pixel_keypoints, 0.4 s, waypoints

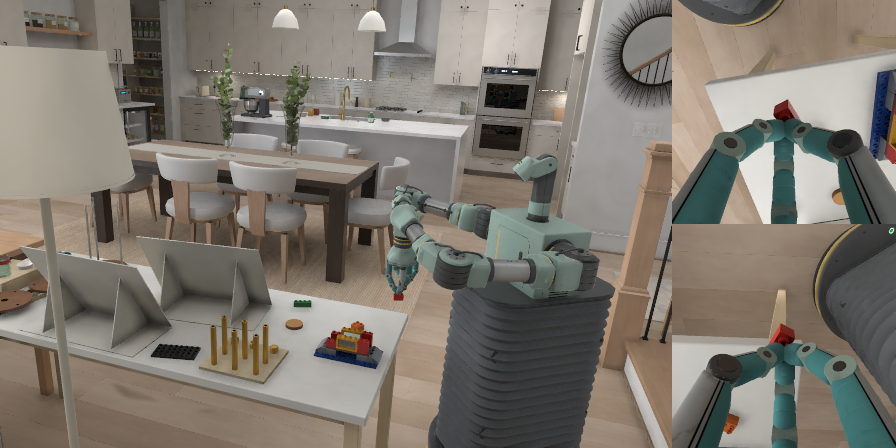R 246 207 1864, -5 95 30, 70 25 -67, 0, tips 0 -7 147, 6 4 147, -6 4 147. L 203 210 1676, -5 95 30, 5 30 -95, 0, tips 0 8 147, 5 -3 147, -6 -4 147. Base. Camera 833, 5 -95 -29

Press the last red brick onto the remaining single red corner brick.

R570537503565582503569585503t500510495i488492492m512492492 L564543504562597500560591506t500489494i487509491m514508492 B514516487
